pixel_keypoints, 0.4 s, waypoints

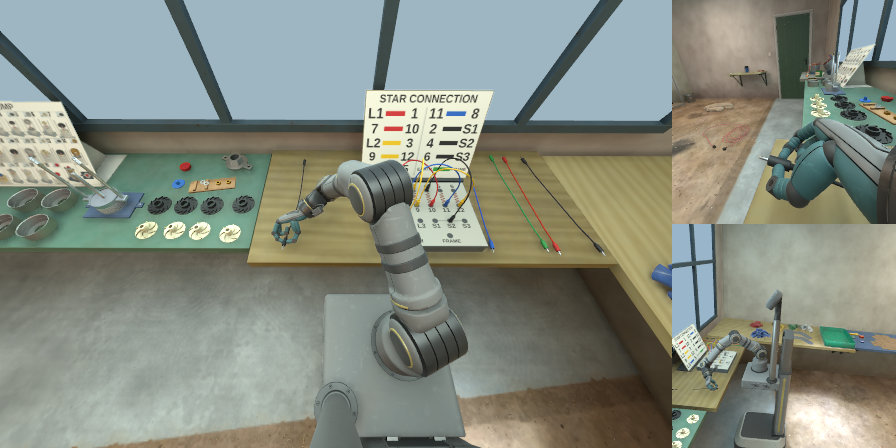R -160 60 685, -18 97 15, -98 -19 5, 3, tips 15 26 90, 16 45 92, 6 38 53. Base. Head 0 57. Camera 664, 0 -54 -84

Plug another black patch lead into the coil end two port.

R452443346429502346425497347t500503498i501493496m500500500 B500500500 E499500
